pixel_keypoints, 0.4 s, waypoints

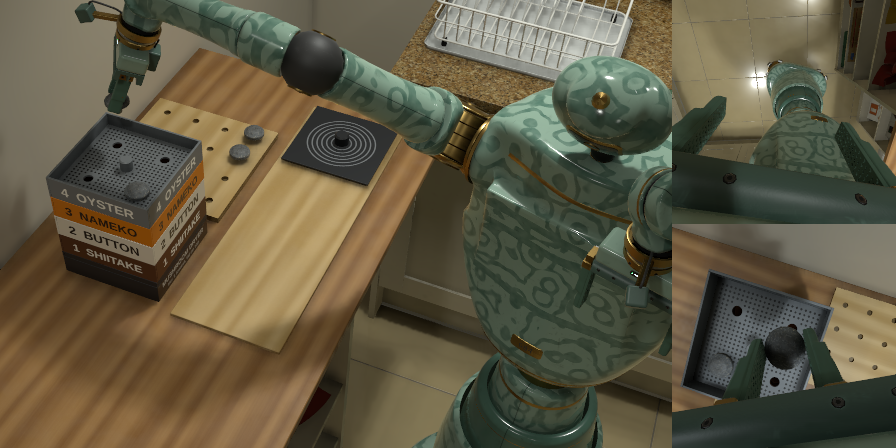R -368 -213 1618, -40 68 62, -15 -71 69, 39. L 368 123 1243, -5 70 71, -78 -46 41, 110. Base. Camera 1327, 5 -71 -71

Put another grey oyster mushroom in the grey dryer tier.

R271293485251393486253362485 L810547500 B500500500
